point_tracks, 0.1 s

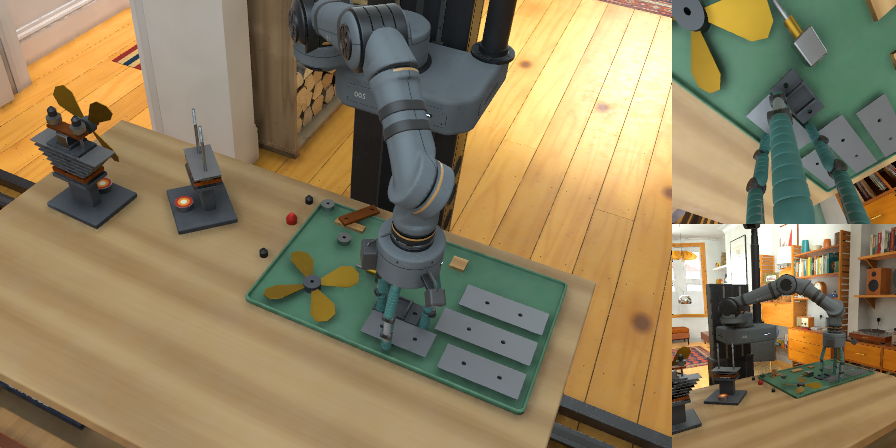R 101 162 1133, -4 73 69, 45 -60 66, 73. Base. Camera 899, 3 -74 -67
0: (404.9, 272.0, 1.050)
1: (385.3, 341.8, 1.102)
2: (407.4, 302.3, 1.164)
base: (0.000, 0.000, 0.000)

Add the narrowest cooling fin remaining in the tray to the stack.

0: (405.1, 270.8, 1.048)
1: (385.9, 339.8, 1.101)
2: (407.1, 301.9, 1.160)
